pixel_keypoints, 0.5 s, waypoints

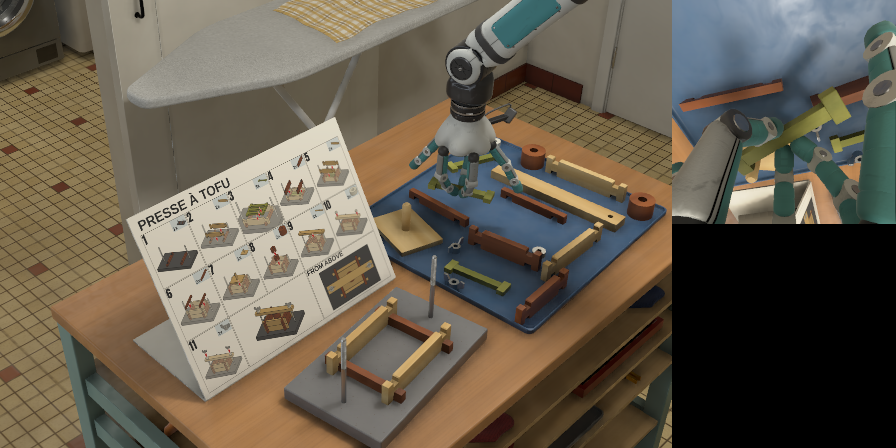R 225 -68 1766, 0 81 59, -38 55 -74, 13, tips 0 -15 146, 96 -31 142, 8 12 146, -8 11 146, -100 -33 140. Base. Camera 1086, -1 -81 -59

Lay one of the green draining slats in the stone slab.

R634391418628477419630487423t500505497i496501502m498497498r501495498l500500500 B500500500
